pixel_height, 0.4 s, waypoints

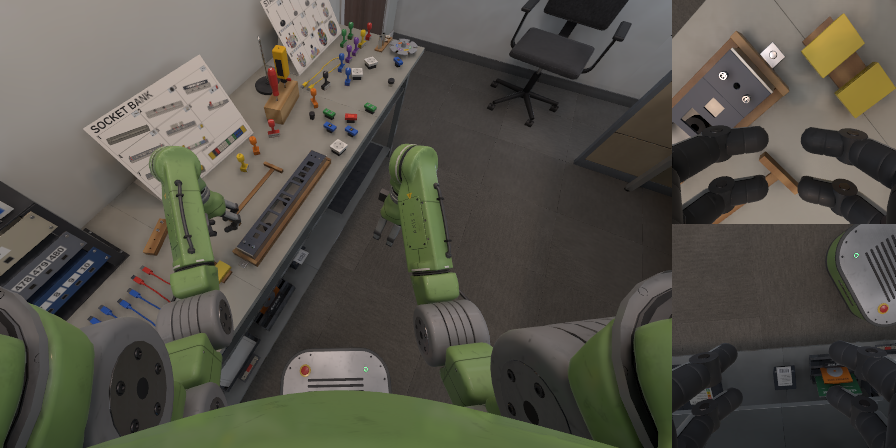R 152 676 370, 0 100 0, -52 0 -85, 64, tips 18 -40 147, 18 40 146, -18 40 146, -18 -40 146. L -316 680 371, 0 100 0, -95 0 -33, 19, tips 18 18 131, 18 -18 130, -18 -18 130, -18 17 130. Base. Camera 802, 0 87 49, 100 0 0

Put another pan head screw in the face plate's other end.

R390226125500500500499t500500500i500500500m500500500r500500500 L197224125500432501499t500500500i500500500m500500500r500500500 B500500500
